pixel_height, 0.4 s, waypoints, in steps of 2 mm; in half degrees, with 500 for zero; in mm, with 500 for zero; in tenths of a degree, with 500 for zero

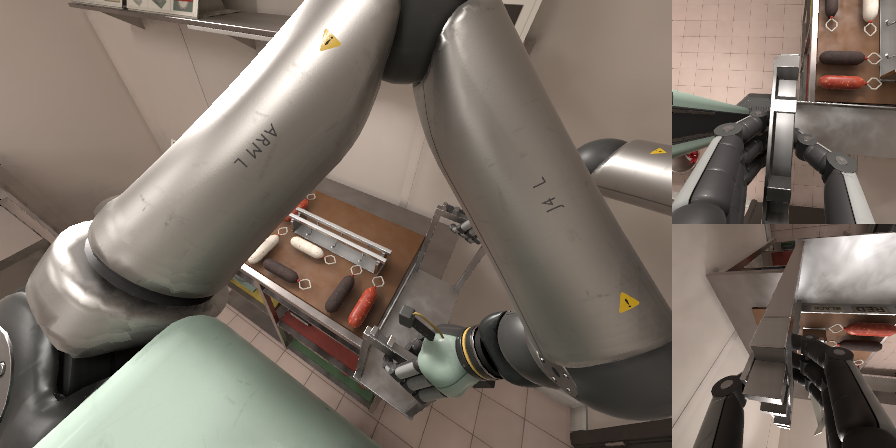R 330 478 447, -25 89 37, -55 18 -82, 3, tips 0 -12 145, 23 10 147, 0 8 147, -23 13 146. L 114 476 129, -40 90 17, 55 9 83, 4, tips 0 12 145, 23 -10 147, 0 -9 147, -23 -9 147. Base. Camera 1589, 0 72 69, 100 0 0

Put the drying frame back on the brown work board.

R464225557500500500497t500505500i500495500m500496500r500492500 L403360558500500500497t500493497i500506498m500505498r500505498 B500500500
